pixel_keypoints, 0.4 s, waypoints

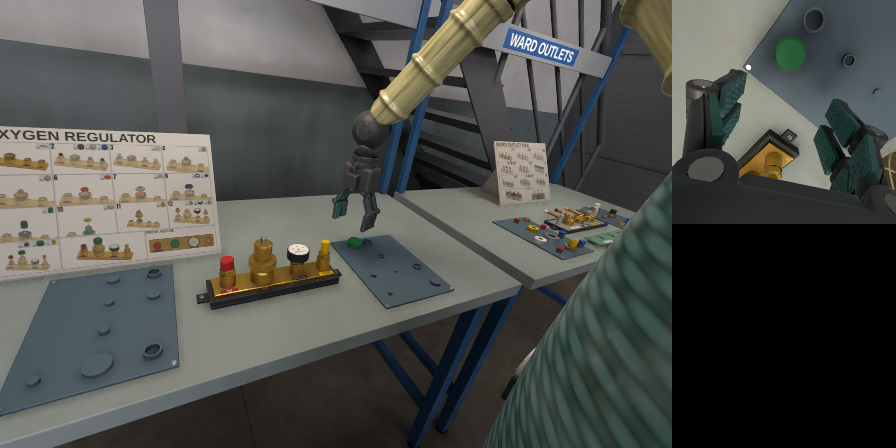R 46 -14 810, -15 89 43, 77 38 -51, 79. Camera 1334, 14 -88 -45

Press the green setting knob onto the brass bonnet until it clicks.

R529439559511489566532511547
